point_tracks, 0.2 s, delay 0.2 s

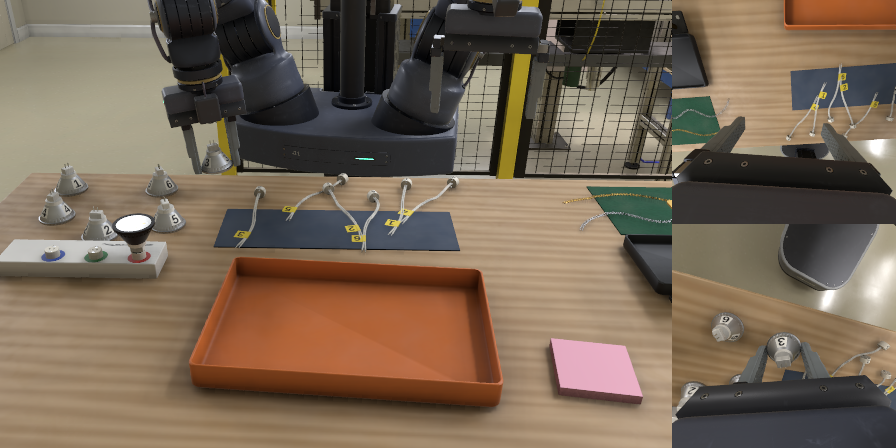R -184 -97 999, 9 86 50, 94 -23 24, 48. L 190 -154 842, 0 88 48, -98 -9 16, 110. Camera 450, 0 -88 -48
0: (200.0, 84.2, 0.939)
1: (192.8, 164.6, 0.991)
2: (236.8, 155.3, 1.007)
10: (493.0, 7.9, 0.784)
11: (431.2, 100.7, 0.853)
12: (533.6, 107.1, 0.832)

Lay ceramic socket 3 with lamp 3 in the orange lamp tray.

0: (183.9, 75.5, 0.927)
1: (194.1, 154.1, 0.992)
2: (230.9, 144.8, 0.987)
10: (492.9, 7.9, 0.784)
11: (431.1, 100.8, 0.853)
12: (533.5, 107.2, 0.832)
